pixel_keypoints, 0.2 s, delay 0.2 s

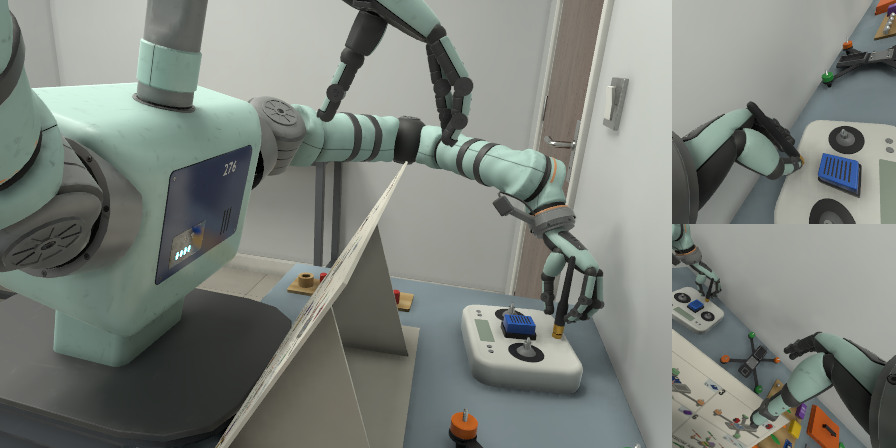R 40 -83 391, -12 93 34, 95 20 -22, 81, tips 13 -10 103, 18 89 104, 3 90 105. L 317 123 697, -24 97 10, -68 -24 69, 18, tips 13 -23 104, 20 -53 105, 5 -54 104. Base. Camera 402, 4 -95 -32

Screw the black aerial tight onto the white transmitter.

R575113499489328500614357500 L724501521711627480734628518t499496500i500502500m501502502
